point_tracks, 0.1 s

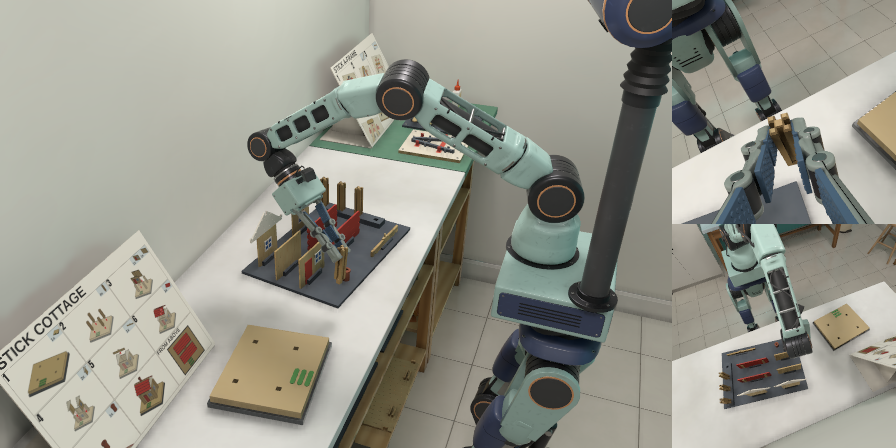R 3 56 1526, 55 83 -2, -61 39 -69, 17. Base. Camera 1023, 0 -85 -53
0: (306.1, 203.2, 1.528)
1: (341.4, 245.1, 1.539)
2: (331.0, 252.1, 1.513)
base: (0.000, 0.000, 0.000)

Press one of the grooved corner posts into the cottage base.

0: (301.4, 210.0, 1.507)
1: (330.8, 257.0, 1.500)
2: (324.0, 260.3, 1.488)
